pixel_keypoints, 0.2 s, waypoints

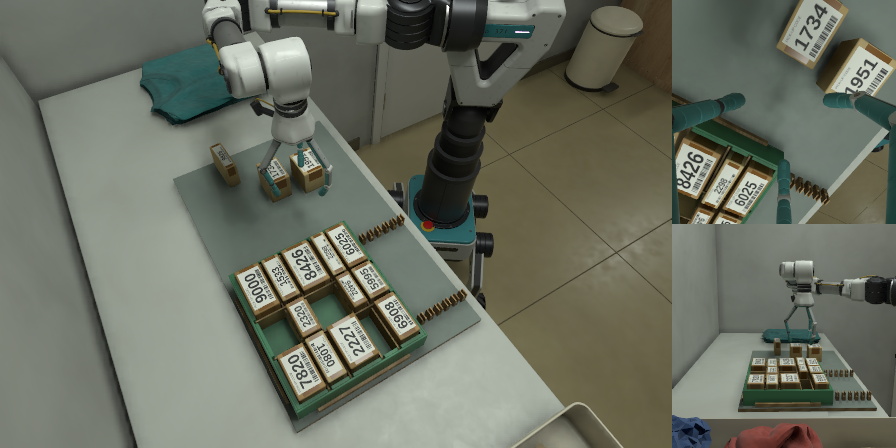R -78 -91 980, 1 58 81, 86 -42 28, 94, tips 0 -54 200, 46 27 199, -46 27 200. Base. Camera 875, -1 -57 -82

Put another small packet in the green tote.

R439347549421421545469392545t500499500i500500500m500500500 B500500500
